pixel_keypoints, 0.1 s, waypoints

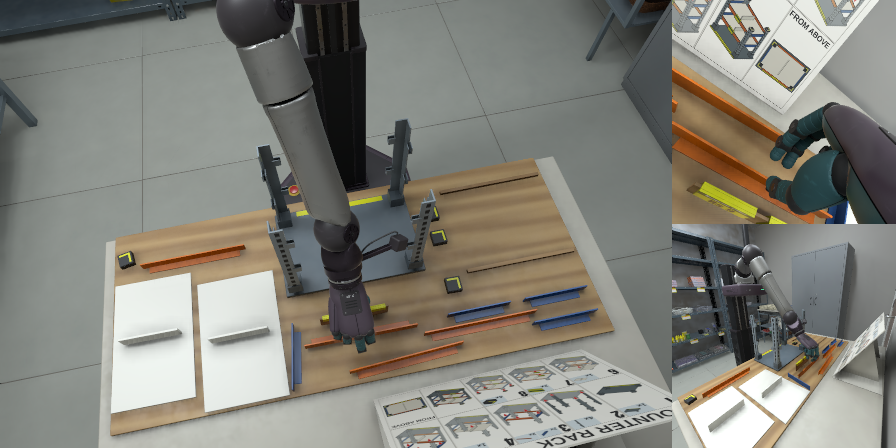R 48 202 939, 6 48 87, 18 86 -49, 14, tips 15 32 125, 24 61 125, 7 61 125, -10 40 66, -21 39 60. Base. Camera 992, -5 -47 -88

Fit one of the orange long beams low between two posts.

R523636541523654535526675539t500500500i501501500m500500500r500499499l501500499 B500499500
